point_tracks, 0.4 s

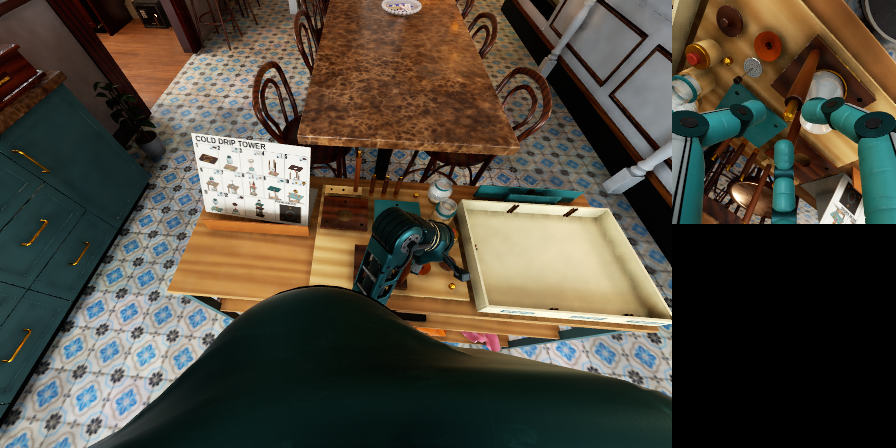R 210 70 620, 17 31 94, -98 18 12, 35, tips 0 -26 152, 22 13 152, -22 13 152. Base. Head -11 59. Camera 824, 0 -52 -85
0: (426.9, 239.2, 0.508)
1: (429.6, 249.0, 0.617)
2: (407.3, 252.6, 0.624)
3: (0.000, -0.026, 0.152)
4: (0.022, 0.013, 0.152)
5: (-0.022, 0.013, 0.152)
base: (0.000, 0.000, 0.000)
head: (-0.191, 1.024)

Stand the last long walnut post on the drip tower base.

0: (413.3, 202.1, 0.523)
1: (416.6, 216.0, 0.635)
2: (395.9, 222.3, 0.638)
4: (0.023, 0.013, 0.152)
